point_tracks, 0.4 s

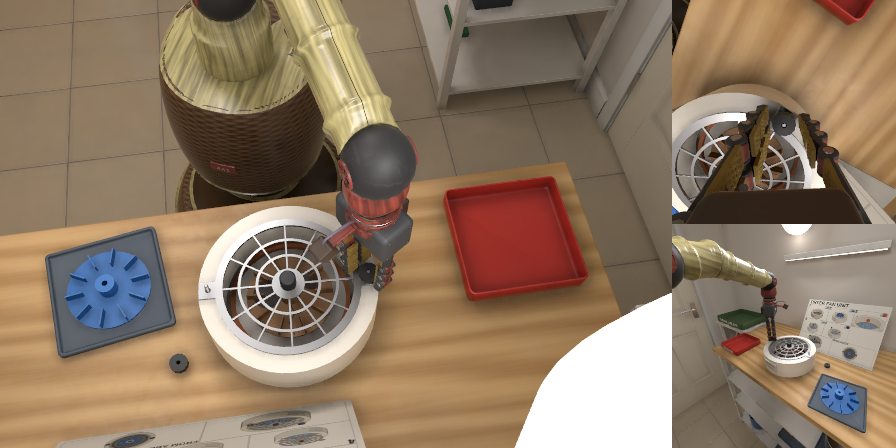R 47 64 991, 1 47 88, 66 66 -35, 36. Camera 1025, 0 -47 -88
0: (371.4, 228.9, 0.885)
1: (355.0, 254.3, 1.001)
2: (381.5, 280.9, 0.981)

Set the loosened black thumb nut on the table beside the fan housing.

0: (371.8, 228.4, 0.885)
1: (371.6, 249.9, 1.004)
2: (364.9, 284.9, 0.978)
